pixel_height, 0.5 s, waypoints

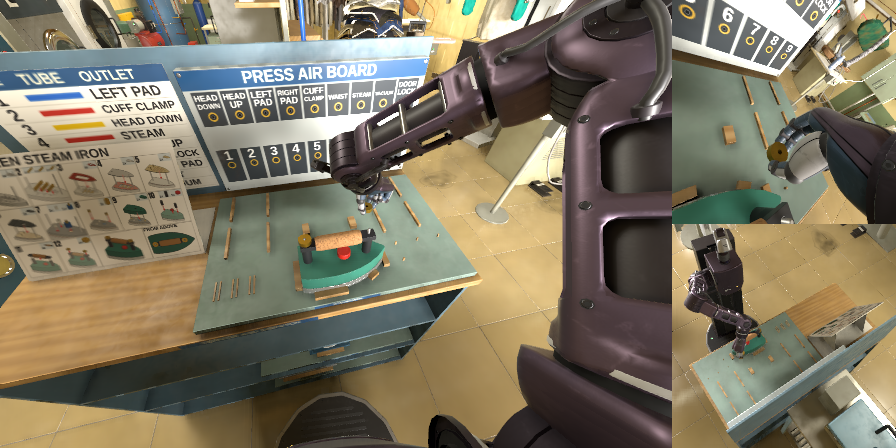R 74 358 388, 0 100 0, 64 0 77, 19, tips 13 23 104, 20 56 105, 5 54 105, -8 35 48, -18 35 43. Base. Head -6 47. Camera 520, 0 73 68, 100 0 0

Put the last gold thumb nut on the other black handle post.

R368209180499418499485t501519493i499491497m500492497r499501499l500499501 B500500500
